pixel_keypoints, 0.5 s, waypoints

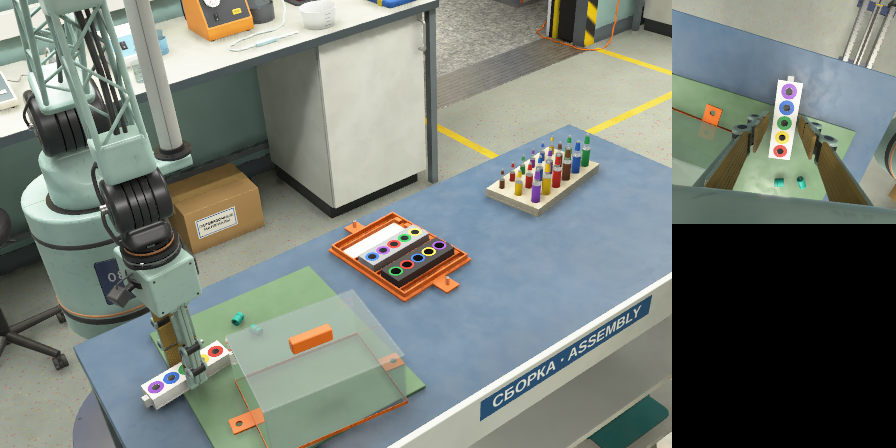R -261 240 1259, 9 82 56, -65 -38 66, 59. Base. Camera 930, -9 -82 -56

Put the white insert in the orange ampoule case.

R334629501358720506340695495
